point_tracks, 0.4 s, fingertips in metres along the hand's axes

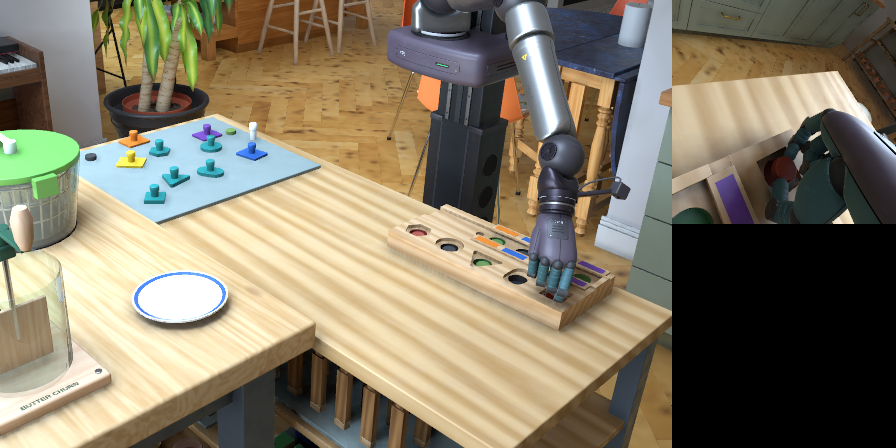R 371 121 1364, -4 89 46, -17 44 -88, 11, tips 17 28 107, 18 64 108, 7 45 65, -10 43 57, -21 42 52. Base. Camera 751, 4 -89 -46
0: (566.1, 232.0, 1.309)
1: (553.1, 289.9, 1.377)
2: (554.4, 299.3, 1.350)
3 thumb: (0.017, 0.028, 0.107)
4 index: (0.018, 0.064, 0.108)
5 middle: (0.007, 0.045, 0.065)
6 ring: (-0.010, 0.043, 0.057)
7 little: (-0.021, 0.042, 0.052)
base: (0.000, 0.000, 0.000)

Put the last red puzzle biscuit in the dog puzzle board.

0: (566.1, 232.2, 1.309)
1: (552.9, 288.7, 1.381)
2: (554.6, 300.9, 1.346)
3 thumb: (0.017, 0.020, 0.107)
4 index: (0.017, 0.073, 0.108)
5 middle: (0.007, 0.044, 0.067)
6 ring: (-0.010, 0.041, 0.058)
7 little: (-0.021, 0.041, 0.052)
